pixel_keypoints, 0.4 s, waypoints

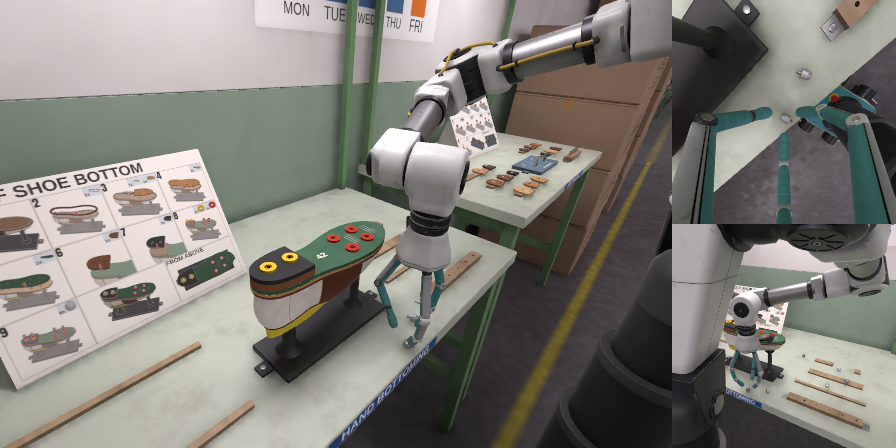R 130 186 625, -5 89 45, 88 25 -39, 38, tips 0 -25 199, 22 13 199, -22 13 200. Base. Camera 482, 5 -89 -45

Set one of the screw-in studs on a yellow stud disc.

R578580507555653505580670506t500503500i498498500m503498500 B500500500
